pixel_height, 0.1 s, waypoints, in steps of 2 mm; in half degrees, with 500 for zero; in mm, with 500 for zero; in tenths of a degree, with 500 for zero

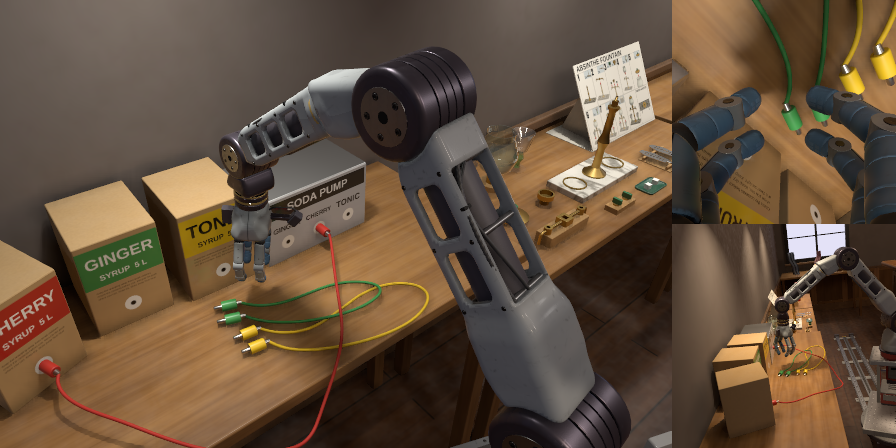R -160 695 828, -6 100 2, -4 2 -100, 32, tips 18 -24 147, 18 24 147, -18 24 147, -18 -24 147. Base. Camera 1682, 0 58 81, 100 0 0

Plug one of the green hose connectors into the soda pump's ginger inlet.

R229278493500476500500t500500500i500500500m500501500r500500500 B501500500
